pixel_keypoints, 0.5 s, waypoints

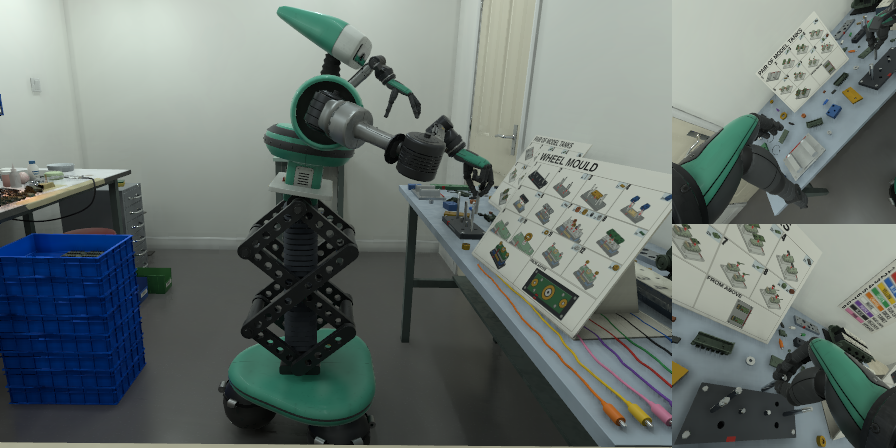R 424 -96 1328, 9 97 23, 95 -1 -32, 0, tips 15 39 124, 24 51 125, 6 56 125, -10 42 56, -22 42 51. L 254 -422 1720, -1 97 26, -97 -8 24, 96, tips 15 12 123, 21 -106 124, 4 -106 125, -13 -107 122, -28 -104 102. Base. Camera 1164, 2 -97 -26

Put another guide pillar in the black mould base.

R617398538614455536621455537t500507498i499498499m500495498r500500500l501499501 L566288500549336500579337500 B500500500
